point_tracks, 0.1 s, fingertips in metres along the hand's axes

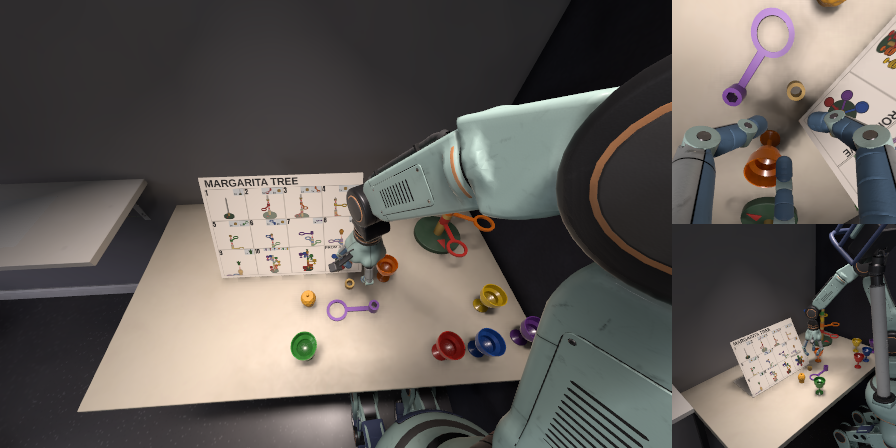R 67 115 619, 1 62 79, -17 -78 61, 47, tips 0 -27 147, 30 17 147, -30 17 147. Base. Camera 665, 0 -62 -79
0: (365.0, 241.8, 0.524)
1: (363.9, 279.3, 0.598)
2: (357.7, 256.2, 0.639)
3 thumb: (0.000, -0.027, 0.147)
4 index: (0.030, 0.017, 0.147)
5 middle: (-0.030, 0.017, 0.147)
base: (0.000, 0.000, 0.000)

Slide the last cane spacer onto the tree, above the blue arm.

0: (355.6, 253.1, 0.542)
1: (355.2, 288.0, 0.617)
2: (349.8, 265.1, 0.657)
5 middle: (-0.029, 0.017, 0.147)
